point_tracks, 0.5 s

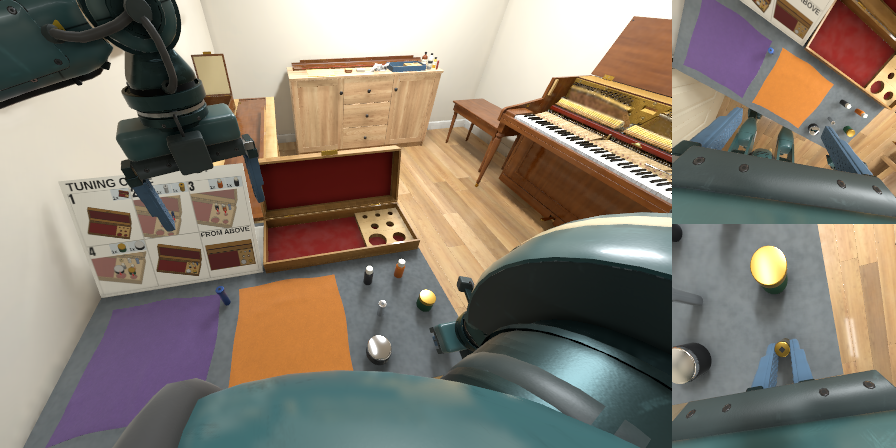R 238 254 551, -5 50 86, 98 -14 14, 18. L -167 -26 347, 0 72 69, 87 -34 36, 110. Base. Camera 593, 0 -72 -69
0: (471.0, 331.2, 0.447)
1: (434.8, 339.8, 0.548)
2: (450.6, 336.4, 0.554)
10: (176.3, 116.7, 0.263)
11: (260.1, 190.5, 0.370)
12: (162.1, 220.4, 0.323)
base: (0.000, 0.000, 0.000)

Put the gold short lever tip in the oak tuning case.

0: (483.4, 296.9, 0.432)
1: (443.0, 323.9, 0.516)
2: (456.3, 322.1, 0.523)
